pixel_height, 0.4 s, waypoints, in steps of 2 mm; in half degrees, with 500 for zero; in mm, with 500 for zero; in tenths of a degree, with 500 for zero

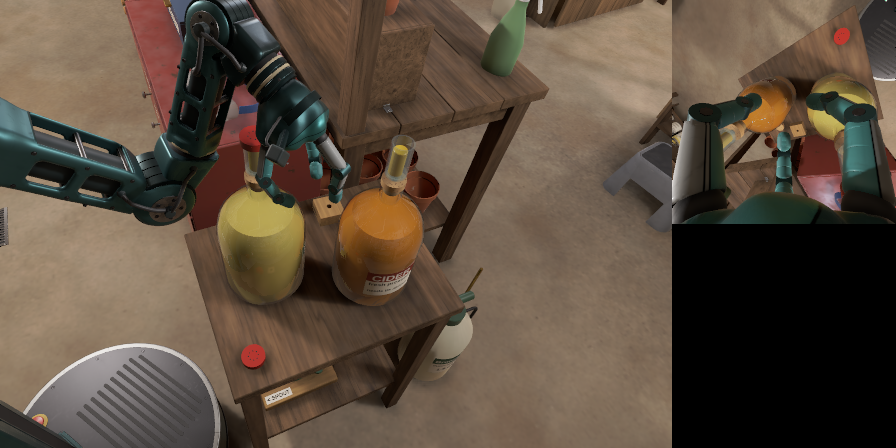R 5 490 444, 28 95 -16, -78 32 54, 60, tips 0 -38 153, 33 19 152, -33 19 152. Base. Camera 1559, 6 79 61, 100 -8 0

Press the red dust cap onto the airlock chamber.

R280285468513508517501t500500500i500501500m500500500
